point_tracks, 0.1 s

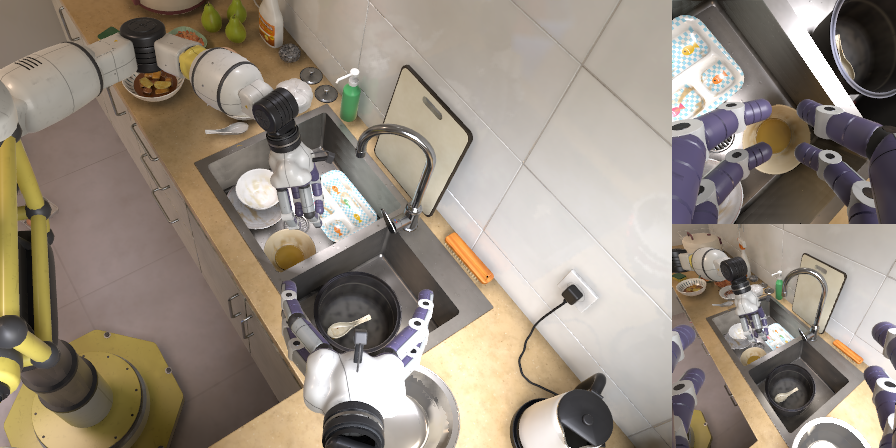R 34 146 1041, 4 -53 85, 100 6 -1, 202, tips 29 -117 235, 29 116 235, -29 116 235, -29 -116 235. L -79 -25 1677, 20 74 64, -8 66 -74, 28, tips 29 27 235, 29 -27 235, -29 -27 235, -29 26 235. Camera 1648, 9 -51 -86
0: (354.0, 358.4, 0.939)
1: (290.6, 303.7, 1.042)
2: (419.7, 312.1, 1.040)
3: (0.029, -0.117, 0.235)
4: (0.029, 0.116, 0.235)
5: (-0.029, 0.116, 0.235)
6: (-0.029, -0.116, 0.235)
10: (296.1, 179.9, 1.600)
11: (305.6, 219.9, 1.659)
12: (307.6, 208.5, 1.695)
13: (0.029, 0.027, 0.235)
14: (0.029, -0.027, 0.235)
15: (-0.029, -0.027, 0.235)
16: (-0.029, 0.026, 0.235)

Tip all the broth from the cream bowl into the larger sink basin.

0: (354.3, 358.6, 0.939)
1: (290.6, 304.1, 1.041)
2: (419.7, 312.2, 1.040)
10: (300.3, 173.2, 1.662)
11: (297.6, 214.3, 1.710)
12: (300.2, 205.1, 1.750)
15: (-0.029, -0.028, 0.234)
